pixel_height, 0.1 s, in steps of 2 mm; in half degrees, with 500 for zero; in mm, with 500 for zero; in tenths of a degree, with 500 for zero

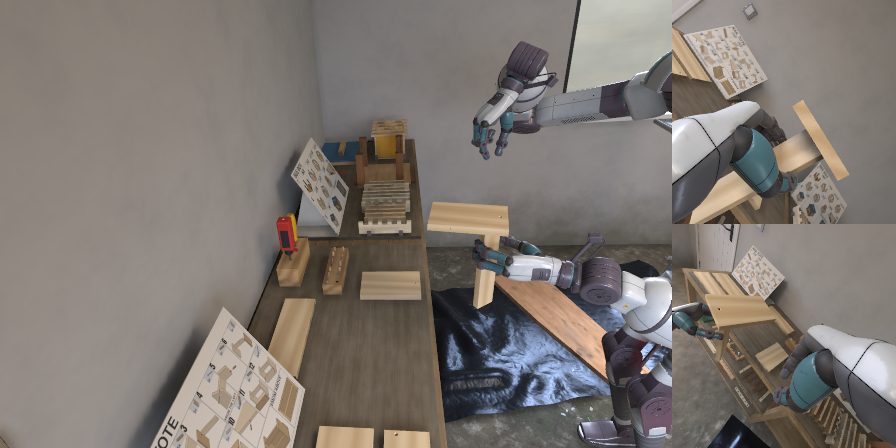R 402 470 1174, 6 100 0, -95 5 -31, 7, tips 22 38 153, 24 78 155, 8 54 93. L 336 620 934, -47 -4 88, 88 2 47, 48, tips 21 -23 153, 30 -92 154, 6 -92 154. Base. Camera 1704, -5 49 87, 100 9 0

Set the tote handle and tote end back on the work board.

R490154622499498502501t500500500i500500500m500500500 L490242543500500501485t504459487i500527493m501515495 B500500500
